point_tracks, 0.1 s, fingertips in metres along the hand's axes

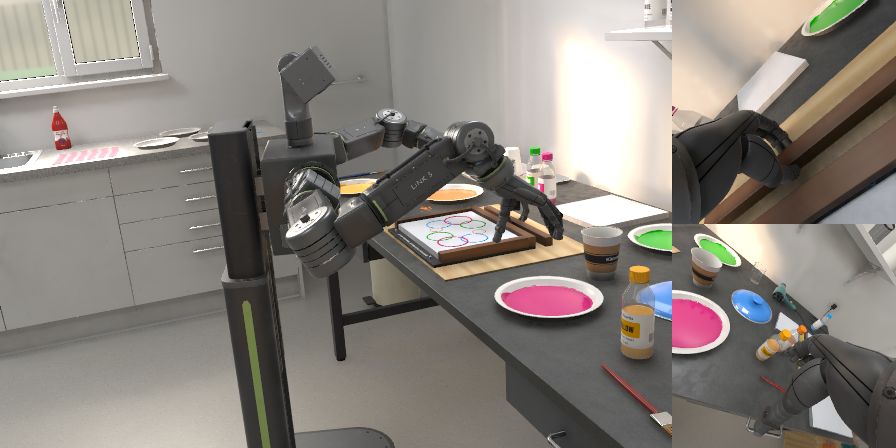R 330 18 1185, 9 95 29, 100 -10 0, 81, tips 13 -10 103, 18 89 104, 3 90 105, -11 90 102, -24 88 86. L 520 -10 1977, 9 95 29, -96 16 -23, 22, tips 12 -22 104, 20 -57 105, 6 -56 105, -9 -34 55, -18 -33 50. Base. Camera 645, -9 -95 -29
0: (524.0, 166.1, 1.150)
1: (496.0, 236.3, 1.185)
2: (553.6, 230.7, 1.185)
3 thumb: (0.013, -0.010, 0.103)
4 index: (0.018, 0.089, 0.104)
5 middle: (0.003, 0.090, 0.105)
6 ring: (-0.011, 0.090, 0.102)
7 little: (-0.024, 0.088, 0.086)
10: (513.8, 179.2, 1.943)
11: (508.0, 220.6, 1.972)
12: (521.0, 218.3, 1.982)
13 thumb: (0.012, -0.022, 0.104)
14 index: (0.020, -0.057, 0.105)
15 middle: (0.006, -0.056, 0.105)
16 ring: (-0.009, -0.034, 0.055)
17 little: (-0.018, -0.033, 0.050)
base: (0.000, 0.000, 0.000)

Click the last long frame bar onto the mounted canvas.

0: (523.9, 166.1, 1.151)
1: (495.9, 236.3, 1.185)
2: (553.5, 230.7, 1.185)
10: (513.8, 179.8, 1.944)
11: (508.9, 220.9, 1.974)
12: (520.0, 218.9, 1.983)
13 thumb: (0.012, -0.026, 0.104)
14 index: (0.020, -0.053, 0.105)
15 middle: (0.005, -0.056, 0.105)
16 ring: (-0.009, -0.035, 0.055)
